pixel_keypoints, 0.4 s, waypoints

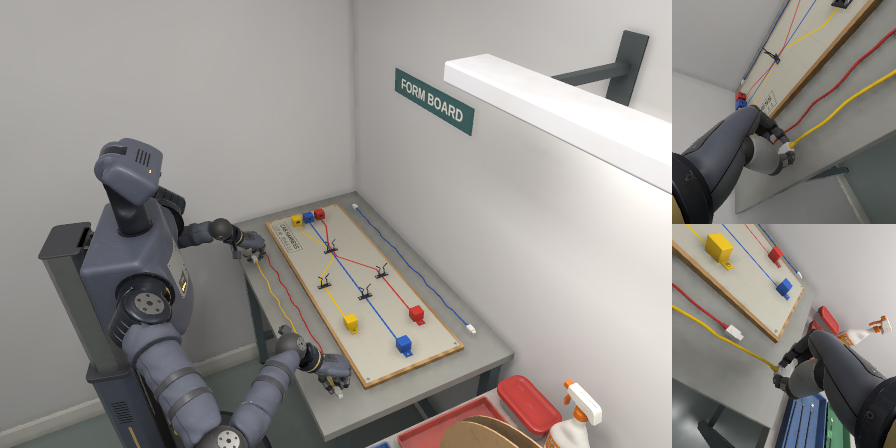R 1 427 1312, 10 88 46, 89 -28 35, 3, tips 15 34 124, 16 60 125, 6 44 64, -10 41 57, -21 40 52. L -291 126 1813, -8 65 75, -90 28 -34, 5, tips 15 -33 124, 16 -60 125, 7 -45 64, -10 -41 57, -22 -41 51. Base. Camera 1148, -4 -82 -57

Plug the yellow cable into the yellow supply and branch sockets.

R492652485493708486499706484t502518494i503483493m500500499r499502499l500501500 L424489495424523496427522494t501491497i501508498m500500499r499499499l501500500 B500500500
